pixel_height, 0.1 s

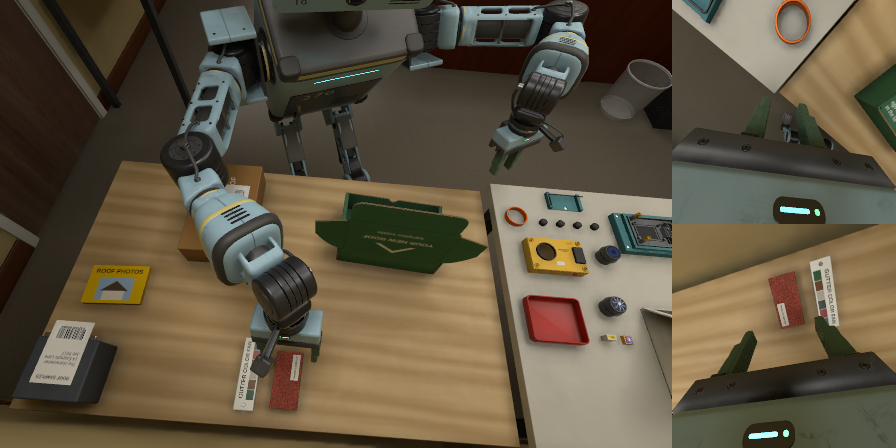R -50 677 96, -1 96 -28, -99 2 10, 82. L 453 677 541, 6 99 -13, -91 0 -42, 36. Base. Camera 805, 5 88 47, 100 -5 0

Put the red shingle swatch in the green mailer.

R287358094500500501500 L501166128 B500500500
